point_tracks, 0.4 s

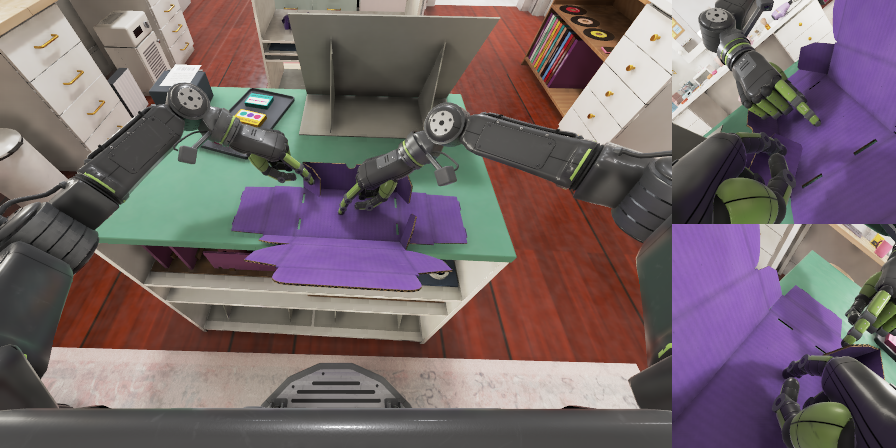R 76 -34 625, -5 64 76, -100 -4 -3, 0, tips 32 78 94, 29 111 121, 5 40 64, -10 38 59, -22 37 54. L -113 -94 632, 25 57 78, -97 12 22, 0, tips 33 -78 94, 29 -110 122, 6 -40 64, -9 -38 59, -21 -37 55. Base. Head 0 55. Camera 1228, 0 -57 -82
0: (379.4, 162.7, 0.534)
1: (374.6, 207.5, 0.626)
2: (365.4, 207.1, 0.625)
3: (0.032, 0.078, 0.094)
4: (0.029, 0.111, 0.121)
5: (0.005, 0.040, 0.064)
6: (-0.010, 0.038, 0.059)
7: (-0.022, 0.037, 0.054)
10: (257.9, 135.3, 0.538)
11: (278.8, 180.5, 0.634)
12: (287.3, 179.1, 0.630)
13: (0.033, -0.078, 0.094)
14: (0.029, -0.110, 0.122)
15: (0.006, -0.040, 0.064)
16: (-0.009, -0.038, 0.059)
17: (-0.021, -0.037, 0.055)
base: (0.000, 0.000, 0.000)
head: (0.000, 0.959)

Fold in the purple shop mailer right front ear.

0: (376.5, 168.2, 0.544)
1: (375.4, 211.4, 0.636)
2: (366.3, 211.3, 0.636)
4: (0.024, 0.099, 0.125)
10: (242.6, 138.3, 0.534)
11: (265.9, 182.9, 0.631)
12: (274.4, 181.0, 0.627)
13: (0.033, -0.078, 0.095)
14: (0.029, -0.111, 0.121)
16: (-0.010, -0.038, 0.059)
17: (-0.021, -0.038, 0.055)
